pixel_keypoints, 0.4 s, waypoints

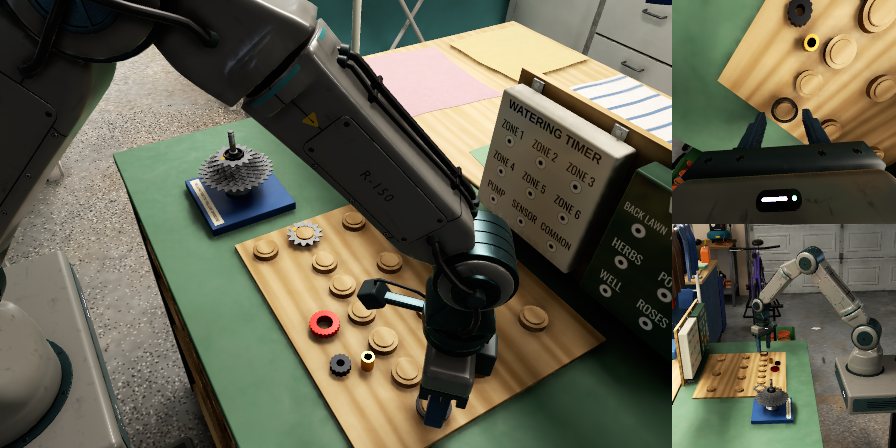R 118 197 608, -1 74 67, 25 -65 72, 52. Base. Camera 1461, 1 -74 -67

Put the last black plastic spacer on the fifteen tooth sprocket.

R613673524594804522601724520 B500500500
